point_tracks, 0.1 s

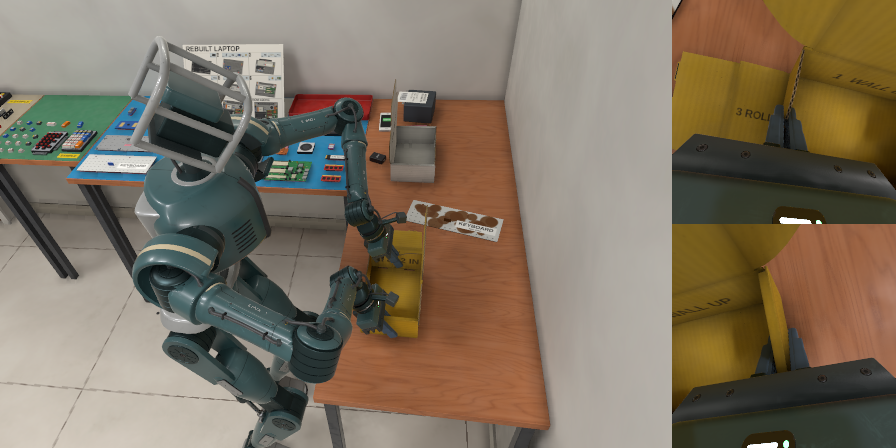R 142 267 1256, 57 64 52, -17 71 -68, 14. L 176 107 1403, 56 65 51, -17 70 -70, 4. Base. Camera 1099, -8 -71 -70
0: (365.6, 302.2, 1.194)
1: (392.0, 322.7, 1.268)
2: (390.7, 334.2, 1.244)
10: (375.5, 233.7, 1.341)
11: (397.0, 264.1, 1.394)
12: (397.7, 257.7, 1.411)
base: (0.000, 0.000, 0.000)

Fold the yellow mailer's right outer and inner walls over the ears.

0: (364.6, 305.1, 1.201)
1: (391.3, 327.2, 1.269)
2: (390.6, 334.5, 1.254)
10: (373.2, 230.6, 1.337)
11: (393.8, 265.7, 1.380)
12: (395.6, 251.9, 1.417)
